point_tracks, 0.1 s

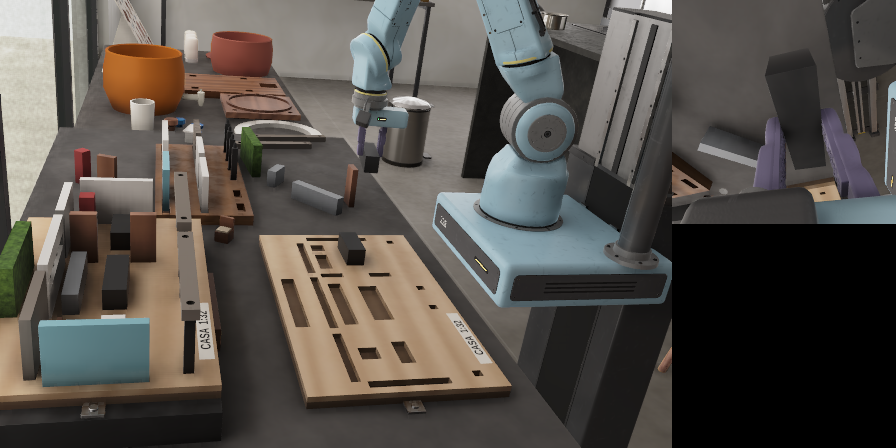R 55 -150 1414, -11 91 39, 99 7 11, 27. Base. Camera 508, 11 -91 -40
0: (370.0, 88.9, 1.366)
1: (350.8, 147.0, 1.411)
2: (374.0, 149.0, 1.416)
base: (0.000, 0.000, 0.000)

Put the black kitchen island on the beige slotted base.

0: (372.1, 73.8, 1.319)
1: (353.6, 134.6, 1.363)
2: (374.7, 136.3, 1.368)
